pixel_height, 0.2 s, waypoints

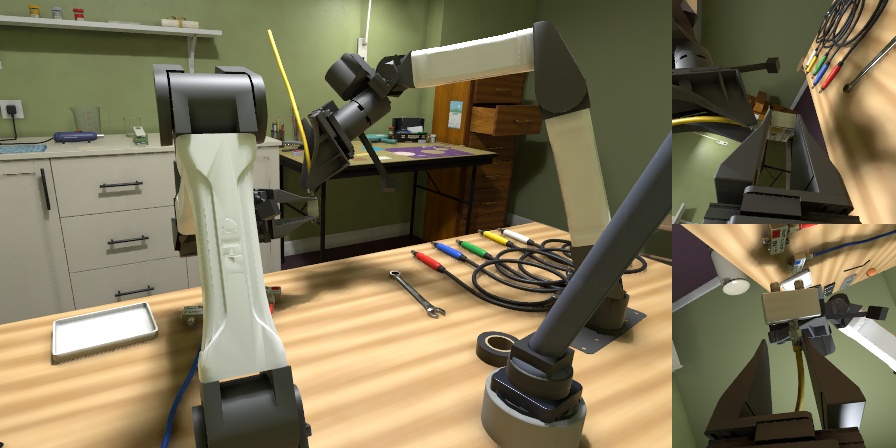R -41 177 767, -75 54 -38, 34 -19 -92, 39. L -38 207 717, 83 1 56, 10 98 -16, 27. Camera 363, 1 31 95, 100 -2 0

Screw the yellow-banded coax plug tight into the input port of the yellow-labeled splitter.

R309186181498482503499 L309208156500500500490
